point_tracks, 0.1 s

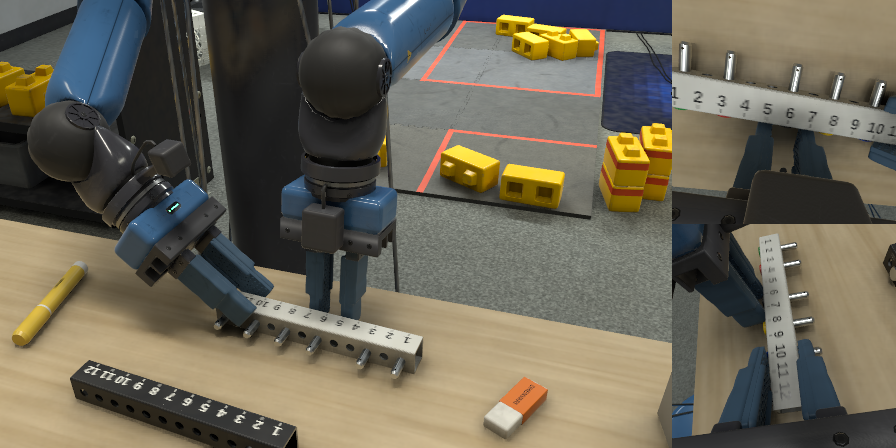R -84 71 659, 74 67 4, -40 49 -78, 25. L -1 81 659, -3 93 37, -92 -18 35, 23. Camera 427, -3 -86 -52
0: (152.2, 213.5, 0.654)
1: (258.4, 284.4, 0.676)
2: (235.0, 311.2, 0.641)
10: (338.7, 189.3, 0.615)
11: (314.0, 303.4, 0.667)
12: (354.9, 313.1, 0.652)

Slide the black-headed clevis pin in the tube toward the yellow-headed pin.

0: (152.3, 213.4, 0.654)
1: (252.3, 291.4, 0.667)
2: (241.9, 303.4, 0.651)
10: (340.7, 188.2, 0.617)
11: (313.4, 301.4, 0.670)
12: (359.0, 312.3, 0.653)
